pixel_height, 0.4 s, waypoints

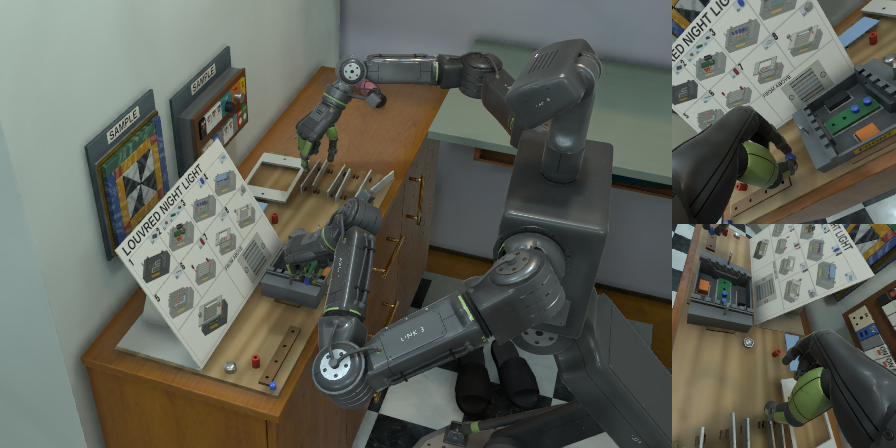R -25 1038 1600, 0 100 -1, -77 0 -64, 36, tips 15 11 124, 15 82 126, 6 43 74, -10 40 66, -22 39 59. L -42 1073 1235, -3 100 5, 94 4 -34, 1, tips 16 -35 124, 16 -57 126, 7 -45 63, -10 -43 56, -22 -42 51. Base. Camera 1181, 1 61 80, 100 -2 0

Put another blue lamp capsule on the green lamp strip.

R317161143500500500501t500500500i500500500m500500500r500500499l500500500 L303256088503500502499t502487496i502513495m500500500r500500500l500500500 B500500500
